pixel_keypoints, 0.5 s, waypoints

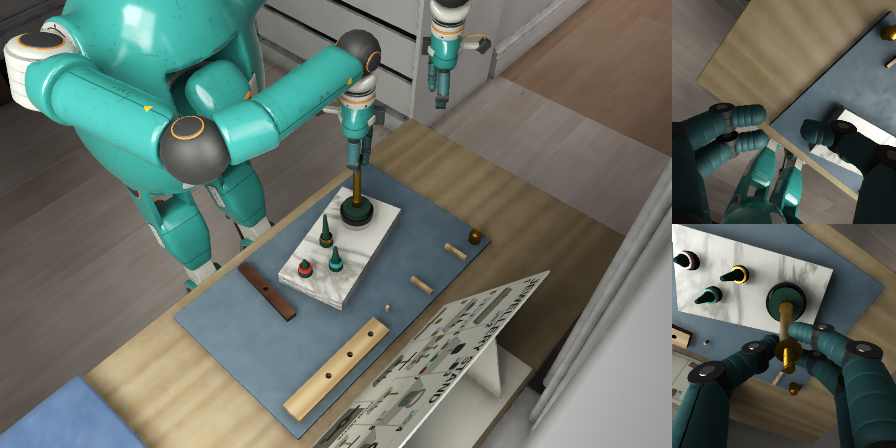R 40 -114 1097, 3 64 77, 20 -76 62, 3, tips 0 -10 144, 12 12 145, -12 8 145. L 205 -254 1183, 3 64 77, -5 77 -64, 26, tips 0 22 129, 12 -21 130, -12 -21 131. Base. Camera 980, -2 -63 -77

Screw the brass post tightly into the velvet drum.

R518329502514406507522403496t500516492i500487495m500492496 L608232500601318501600300498t500500500i500500501m500500500 B500500500
